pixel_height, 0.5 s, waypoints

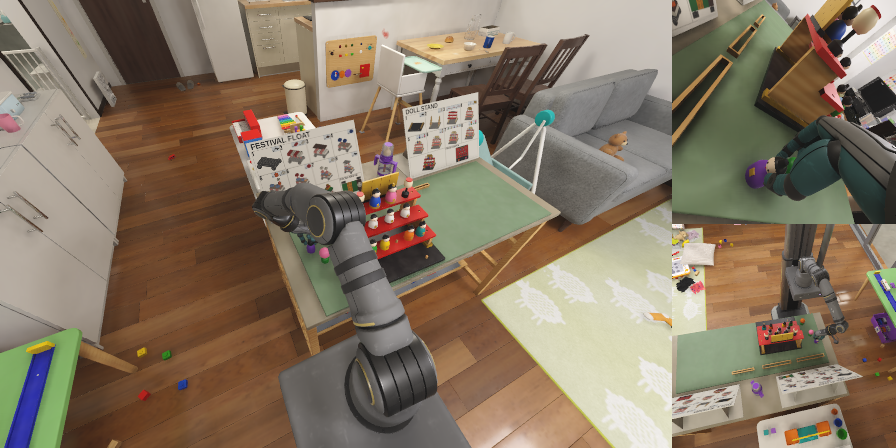R -85 673 520, 0 100 0, 100 0 2, 9, tips 13 23 104, 13 54 105, 5 36 57. Base. Camera 728, 0 74 67, 100 0 0

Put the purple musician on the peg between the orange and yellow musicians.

R309238073500500500491t500507498i501493498m500501497 B500500500
